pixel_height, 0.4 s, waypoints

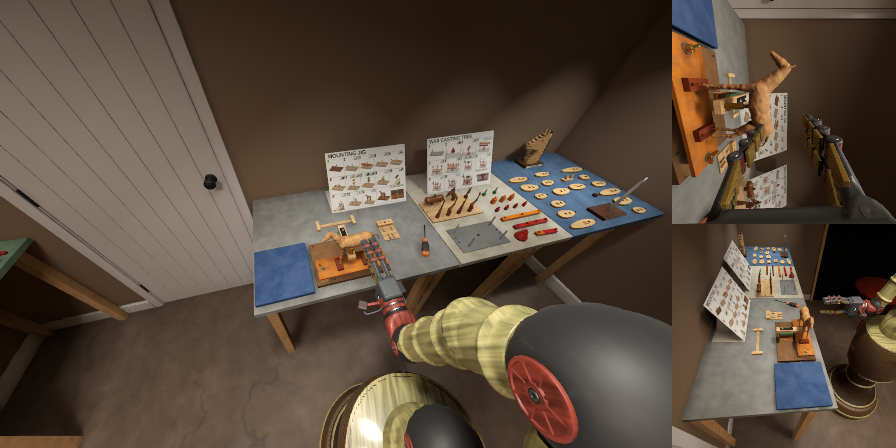R 105 579 427, -25 0 97, -4 -100 -1, 62. Base. Head -1 47. Camera 821, 0 73 69, 100 0 0

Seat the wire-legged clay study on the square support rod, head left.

R368245270500500500500 B500500500 E499500
